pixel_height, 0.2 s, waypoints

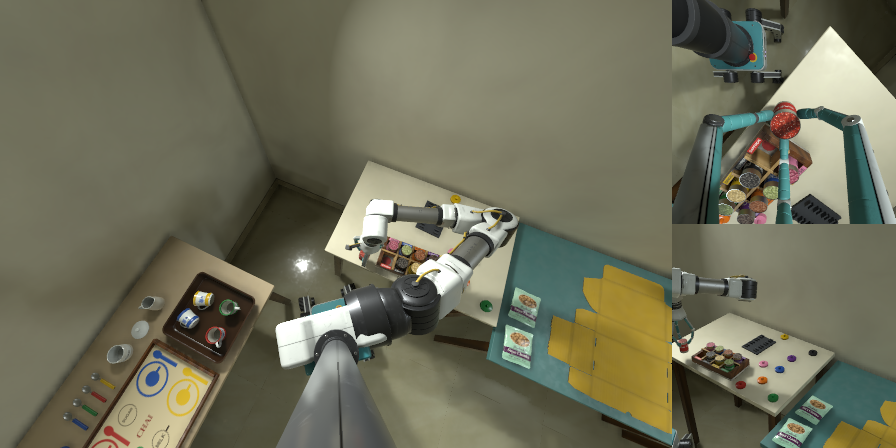R 120 1041 265, 0 100 0, 25 1 97, 39, tips 0 -24 199, 24 14 199, -22 13 199. Base. Camera 1141, 0 93 36, 100 0 0

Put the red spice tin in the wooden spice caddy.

R380253119500500500486t500513497i483489495m516490495 B500500500
